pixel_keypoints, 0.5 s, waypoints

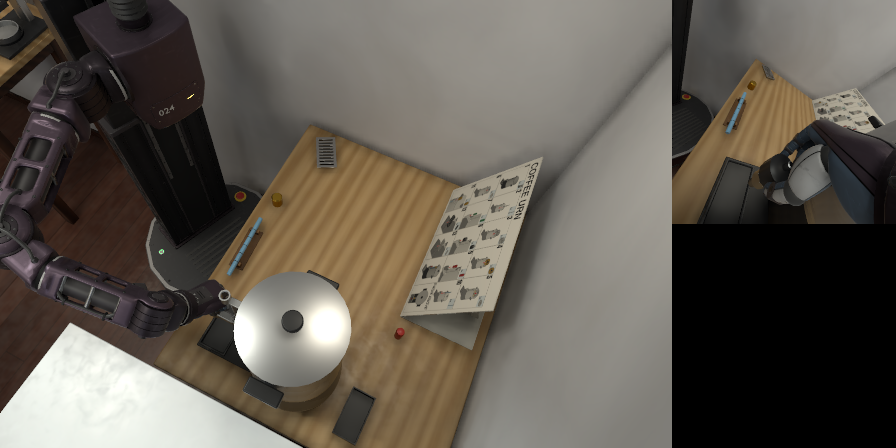R -261 168 989, -5 46 88, 72 -60 36, 21, tips 13 15 105, 13 61 106, 5 36 62, -8 34 55, -18 33 50. Base. Camera 1152, 5 -47 -88

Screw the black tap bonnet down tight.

R365589500370619506382618493t502522494i502479493m500500495r500500497l500500497 B500500500
